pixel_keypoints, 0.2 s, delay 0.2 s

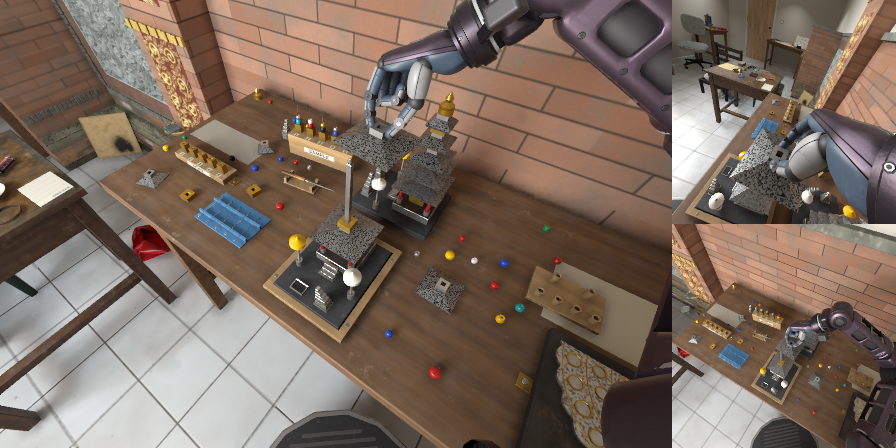R 59 -124 380, -30 81 51, -76 -53 38, 7, tips 13 27 104, 13 54 105, 5 38 53, -9 36 48, -18 35 43. Base. Head -4 51. Camera 1328, 0 -62 -78

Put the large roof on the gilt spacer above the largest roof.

R545212548522374540510365531t501512496i502489497m500500501r500500500l500500500 E499500
